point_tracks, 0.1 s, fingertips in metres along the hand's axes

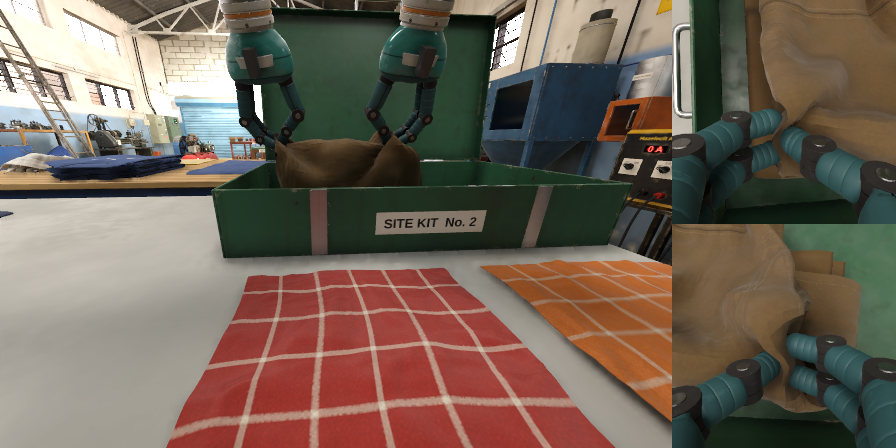R 96 -148 409, -9 69 72, 99 -4 15, 1, tips 0 -10 143, 12 8 144, -12 9 145. L -99 -147 411, 6 70 71, 100 -5 -4, 0, tips 0 6 142, 12 -9 145, -12 -8 145. Base. Head 0 20. Camera 173, 0 -94 -34
0: (414.0, 50.9, 0.323)
1: (385.3, 135.7, 0.407)
2: (397.2, 135.9, 0.411)
3 thumb: (0.000, -0.010, 0.143)
4 index: (0.012, 0.008, 0.144)
5 middle: (-0.012, 0.009, 0.145)
10: (256.8, 53.1, 0.326)
11: (283.1, 137.1, 0.411)
12: (271.6, 137.8, 0.412)
13 thumb: (0.000, 0.006, 0.142)
14 index: (0.012, -0.009, 0.145)
15 middle: (-0.012, -0.008, 0.145)
base: (0.000, 0.000, 0.000)
head: (0.000, 0.348)

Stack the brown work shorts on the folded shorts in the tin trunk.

0: (413.4, 58.1, 0.321)
1: (386.5, 143.5, 0.402)
2: (397.8, 143.7, 0.405)
3 thumb: (0.000, 0.013, 0.130)
4 index: (0.012, -0.009, 0.136)
5 middle: (-0.012, -0.009, 0.136)
10: (257.3, 59.5, 0.324)
11: (282.3, 144.2, 0.405)
12: (270.6, 144.8, 0.406)
13 thumb: (0.000, -0.015, 0.129)
14 index: (0.012, 0.010, 0.135)
15 middle: (-0.012, 0.009, 0.136)
head: (0.002, 0.349)
